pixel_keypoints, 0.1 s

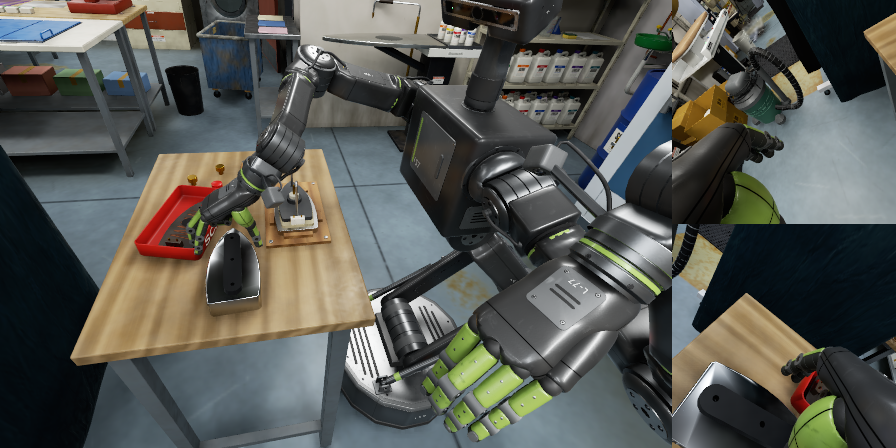R -208 38 630, -9 76 65, -98 6 -20, 96, tips 15 -9 124, 24 102 125, 7 103 126, -10 40 66, -21 39 60. L 143 141 324, -7 76 65, 89 -24 38, 96, tips 15 12 123, 21 -106 124, 4 -106 125, -13 -107 122, -28 -104 102. Base. Camera 1406, 6 -76 -65

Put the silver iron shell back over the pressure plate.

R385452503422525502363531503t500503500i500497500m500497500r500500500l500500500 L700597500681676500597747500 B500500500
